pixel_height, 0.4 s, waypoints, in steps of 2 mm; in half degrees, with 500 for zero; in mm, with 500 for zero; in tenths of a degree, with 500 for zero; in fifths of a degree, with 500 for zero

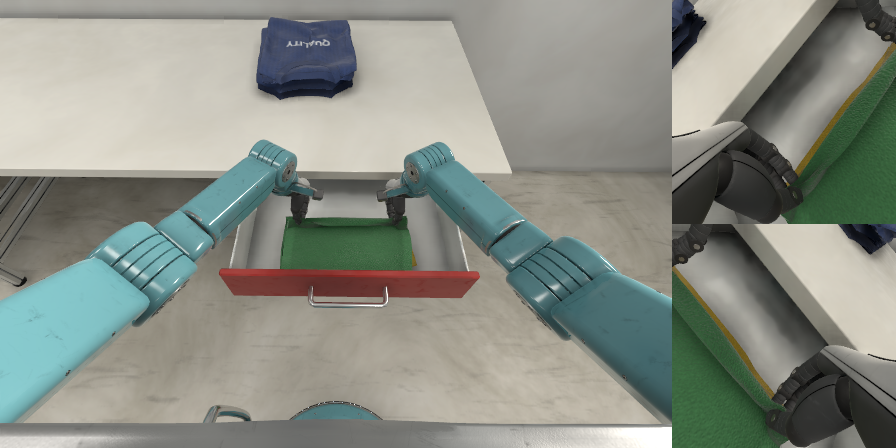R 143 629 438, 5 95 -30, -16 31 94, 3, tips 17 41 123, 21 58 125, 4 59 124. L -89 628 441, -5 95 -30, -18 -30 -94, 4, tips 17 -39 123, 22 -57 125, 5 -58 124. Base. Head 0 56. Camera 1363, 0 83 56, 100 0 0

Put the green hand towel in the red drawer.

R395218366507500502497t499510496i499492497m501497499 L297216367507500500496t500488496i498508496m499502499 B500500500 E500499
